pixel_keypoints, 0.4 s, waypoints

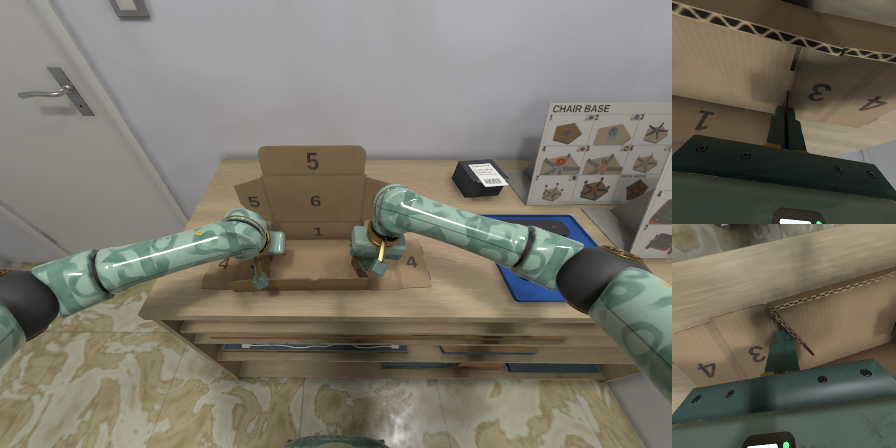R 69 101 609, -20 62 76, -98 -12 -16, 0. L -170 65 647, -1 22 97, -100 -1 -1, 2. Base. Head 0 48. Camera 566, 0 -67 -74

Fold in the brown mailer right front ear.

R525531489515577484507575484 L421528516431540512437540512 B500501500
